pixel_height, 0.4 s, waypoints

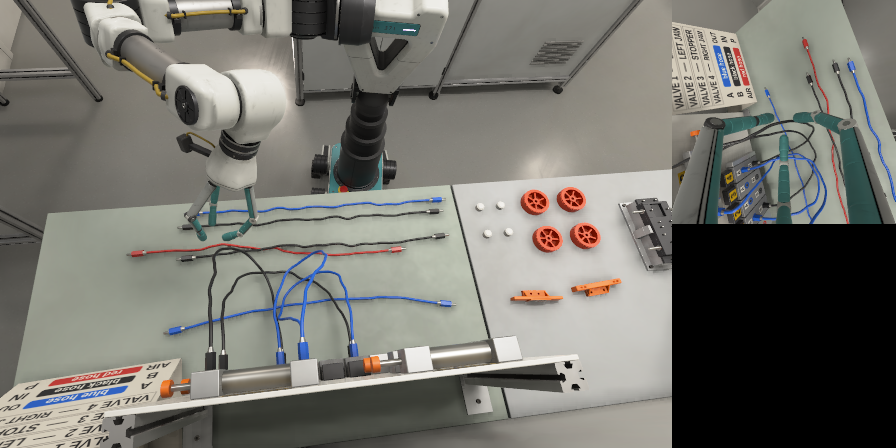R -195 671 251, -35 87 -36, 62 50 60, 34, tips 0 -24 199, 20 11 200, -20 11 199. Base. Camera 904, 6 93 37, 100 -6 0

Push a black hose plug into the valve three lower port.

R191237153513550476499t500501499i500500500m500500500 B500500500
